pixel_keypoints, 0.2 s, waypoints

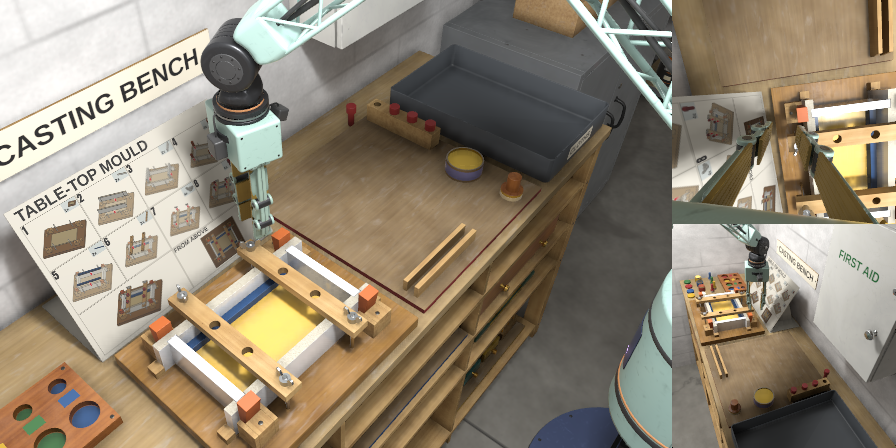R -153 -13 1231, 0 71 70, 54 59 -60, 48. Camera 996, 0 -72 -70

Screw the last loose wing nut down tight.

R412424489408483489428513490
